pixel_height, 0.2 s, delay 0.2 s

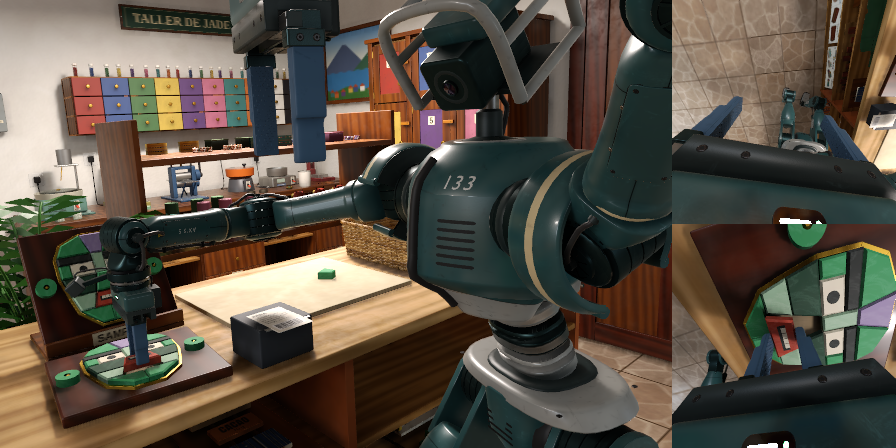R -362 379 872, 0 100 0, -56 0 83, 32. L -41 15 418, 0 100 0, -36 0 93, 110. Base. Camera 438, -1 19 98, 100 5 0

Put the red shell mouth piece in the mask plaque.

R139357049500500500468 B500500500
